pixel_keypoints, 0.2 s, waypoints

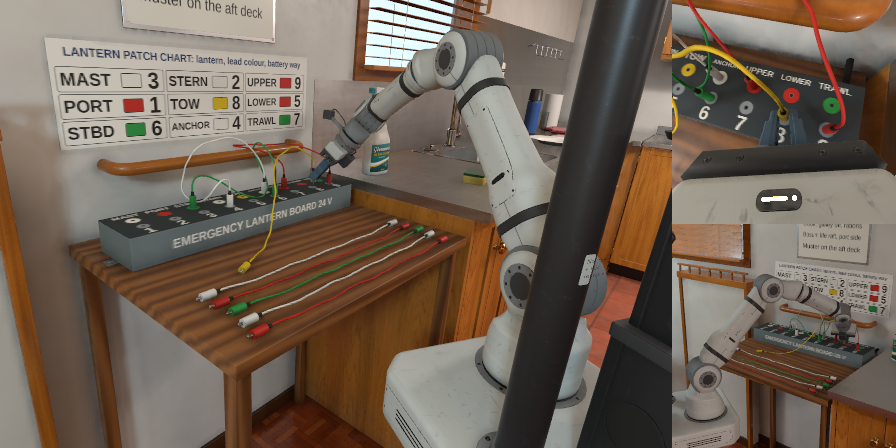R -55 -135 1228, -64 62 45, 35 -29 89, 13. Base. Camera 392, 6 -94 -33

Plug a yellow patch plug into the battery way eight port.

R507384502477430505480428499 B500500500
